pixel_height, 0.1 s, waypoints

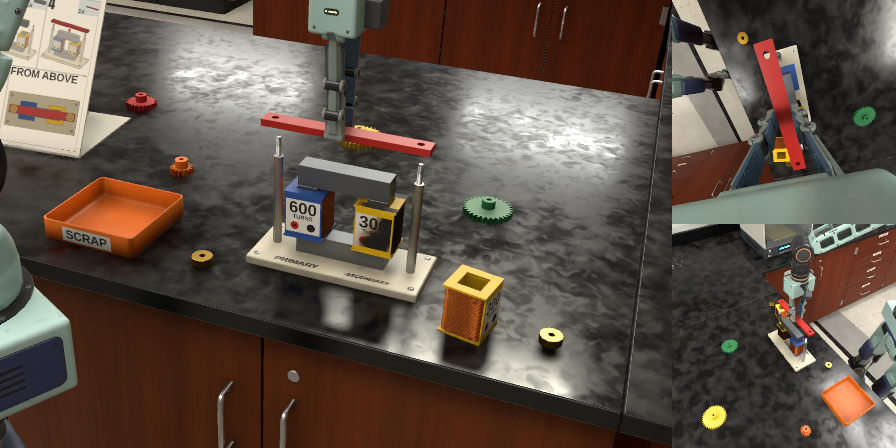R 24 426 1046, 1 100 0, 34 0 94, 25. Base. Camera 649, 2 48 87, 100 -5 0

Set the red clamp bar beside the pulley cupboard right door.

R331141203500500500475
